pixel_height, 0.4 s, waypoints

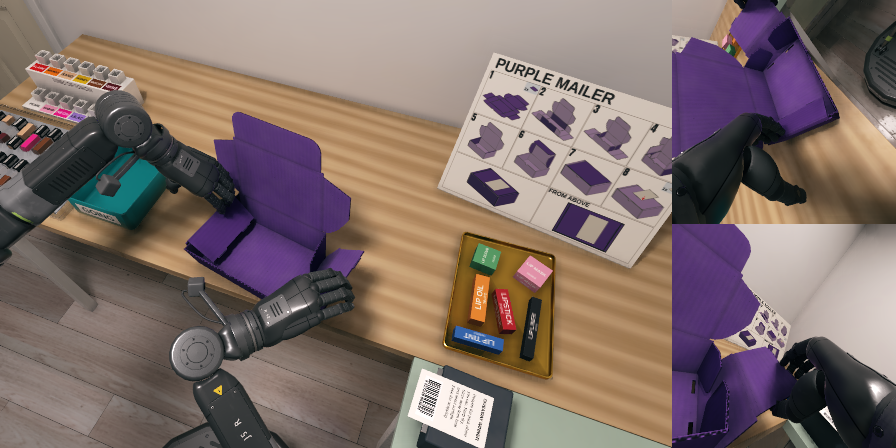R -2 638 293, 61 72 34, 63 -70 35, 48, tips 11 15 124, 21 81 125, 4 74 125, -12 75 122, -27 77 109. L -260 661 511, -18 95 27, -93 -25 25, 83, tips 15 4 124, 21 -97 125, 4 -92 122, -12 -98 122, -28 -98 105. Base. Camera 754, 1 83 56, 100 -2 0

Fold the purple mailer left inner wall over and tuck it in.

R304279118498492504487t504507499i500495500m500500500r500501500l500500500 L198203076499501506509t500499501i498514502m504469497r500500500 B500500500
